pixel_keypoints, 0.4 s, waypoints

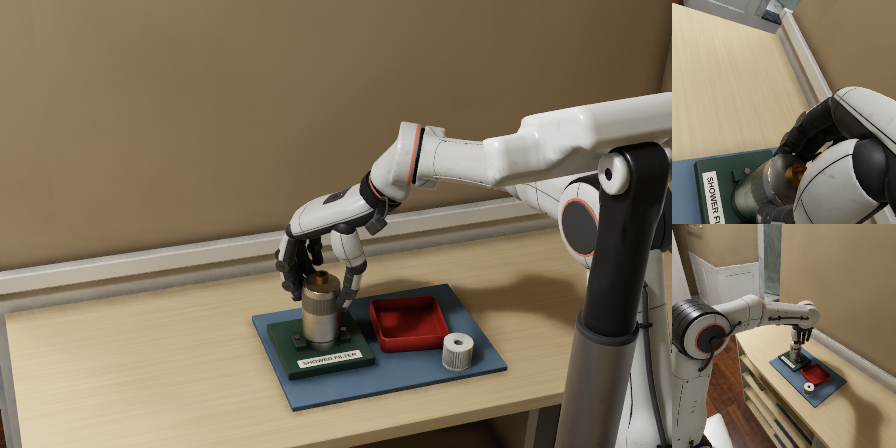R -22 105 1708, -2 85 52, -91 -23 34, 49, tips 22 32 176, 30 103 178, 6 102 177, -18 99 173, -39 102 155. Base. Camera 1095, 3 -86 -52

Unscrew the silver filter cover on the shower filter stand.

R486500500503598509468603490t501524494i499485497m500495499r500500500l501500500 B500500500
